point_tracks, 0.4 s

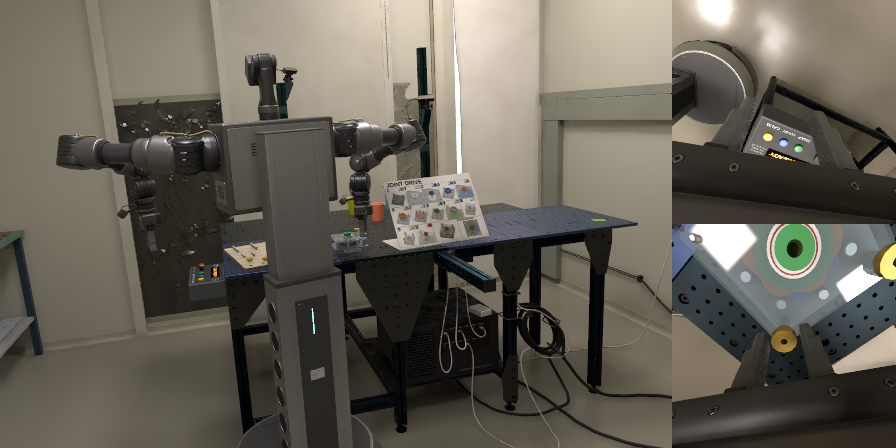R 113 36 2229, 7 98 20, 22 -21 95, 33. L -662 78 1939, 9 98 20, -44 -14 89, 60. Base. Camera 574, -7 -98 -20
0: (360.7, 203.2, 2.205)
1: (361.3, 233.3, 2.203)
2: (363.6, 230.4, 2.254)
10: (145.5, 212.1, 1.915)
11: (149.3, 242.9, 1.974)
12: (152.3, 246.8, 1.904)
base: (0.000, 0.000, 0.000)

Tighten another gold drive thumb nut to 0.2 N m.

0: (360.8, 203.1, 2.205)
1: (367.0, 232.5, 2.208)
2: (358.2, 231.0, 2.249)
10: (145.6, 212.0, 1.915)
11: (149.3, 242.8, 1.974)
12: (152.3, 246.8, 1.904)
